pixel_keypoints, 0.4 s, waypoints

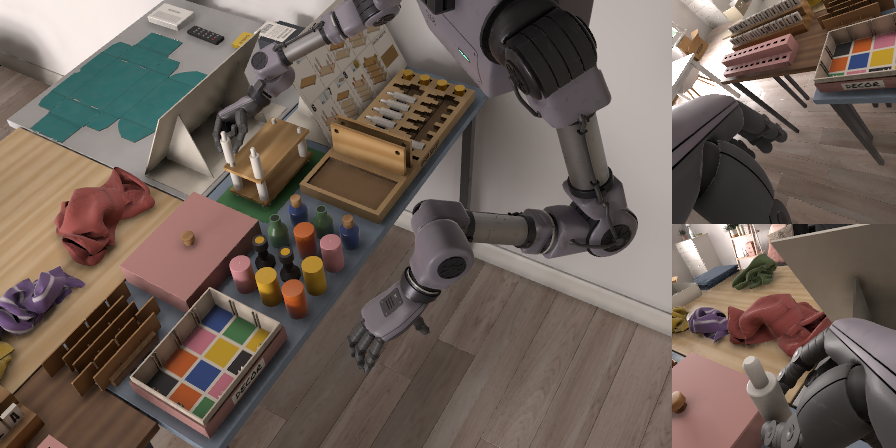R -268 -191 1832, -9 100 -2, -96 -8 27, 8, tips 16 32 124, 22 65 125, 5 45 63, -12 43 56, -28 40 51. L 93 194 1232, 18 69 71, 96 -28 3, 96, tips 15 12 123, 26 -105 124, 5 -106 125, -16 -106 122, -40 -102 103. Base. Camera 1377, -9 -66 -75

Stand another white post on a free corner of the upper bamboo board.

R399319503399390505391389503t502510497i499491498m500500501r500500500l500499501 L544605500t500500500 B500500500
